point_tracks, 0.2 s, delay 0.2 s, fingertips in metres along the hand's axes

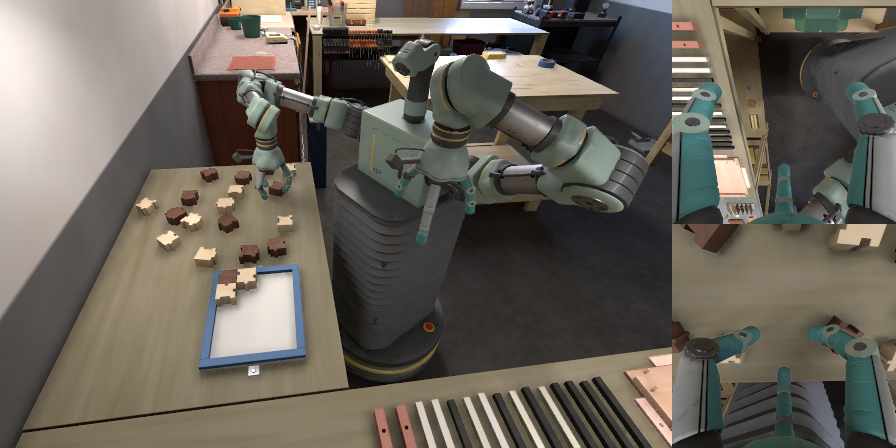R -202 -110 1094, -3 77 64, 40 -58 71, 63, tips 0 -39 147, 34 19 147, -34 20 147. L 184 -26 678, -2 76 65, -62 -52 59, 142, tips 0 82 147, 71 -41 147, -71 -41 147. Base. Camera 703, 3 -76 -64
0: (267.1, 154.0, 1.018)
1: (263.6, 195.0, 1.065)
2: (277.6, 181.7, 1.124)
3 thumb: (0.000, -0.039, 0.147)
4 index: (0.034, 0.019, 0.147)
5 middle: (-0.034, 0.020, 0.147)
10: (443.2, 155.0, 0.600)
11: (399.1, 190.4, 0.726)
12: (464.1, 232.0, 0.630)
13 thumb: (0.000, 0.082, 0.147)
14 index: (0.071, -0.041, 0.147)
15 middle: (-0.071, -0.041, 0.147)
base: (0.000, 0.000, 0.000)

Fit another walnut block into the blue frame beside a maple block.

0: (272.2, 143.7, 1.090)
1: (275.3, 183.1, 1.136)
2: (275.7, 169.8, 1.199)
3 thumb: (0.000, -0.040, 0.147)
10: (443.0, 154.8, 0.601)
11: (399.0, 190.4, 0.726)
12: (464.0, 231.8, 0.630)
